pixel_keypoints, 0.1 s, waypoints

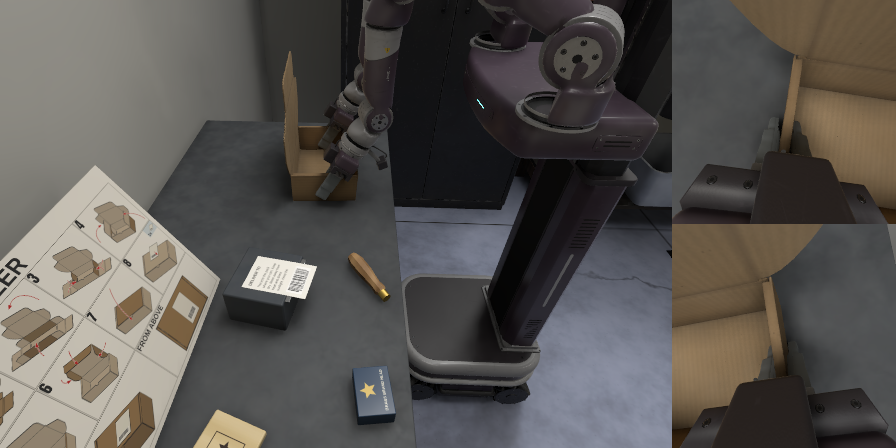R -35 -240 1151, -52 65 56, -1 -66 75, 13. L -32 -81 962, -53 70 49, -1 -58 81, 16. Base. Camera 604, 0 -75 -66

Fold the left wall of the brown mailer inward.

R509329501487382503487375497 L512395508486449500486458506 B500500500
